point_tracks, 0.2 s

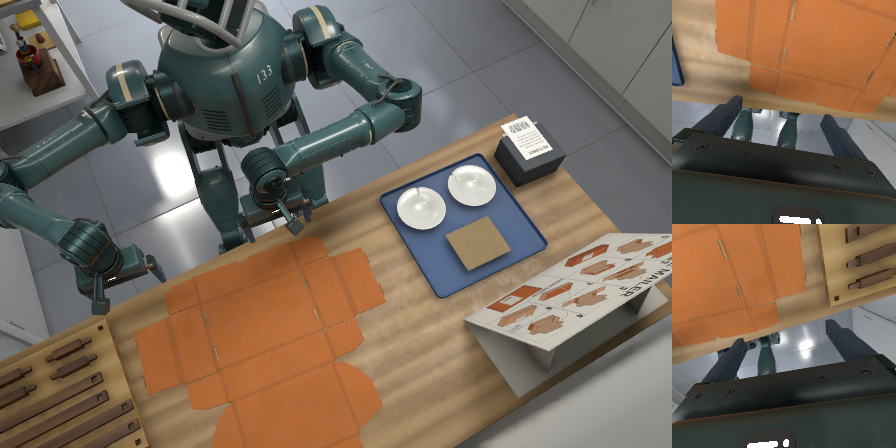R -406 125 1020, 2 45 89, -93 34 -15, 110. L -116 4 1051, 3 46 89, -93 34 -14, 110. Base. Camera 1121, -3 -46 -89
0: (105.2, 263.2, 0.913)
1: (162.5, 274.4, 1.030)
2: (97.9, 298.2, 1.010)
10: (270.0, 195.6, 0.944)
11: (248.0, 236.2, 1.041)
12: (308.1, 214.4, 1.060)
base: (0.000, 0.000, 0.000)

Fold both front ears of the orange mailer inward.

0: (105.4, 263.1, 0.913)
1: (162.7, 274.4, 1.030)
2: (98.0, 298.1, 1.010)
10: (270.0, 195.5, 0.944)
11: (248.0, 236.0, 1.041)
12: (308.0, 214.3, 1.060)
base: (0.002, -0.010, -0.009)
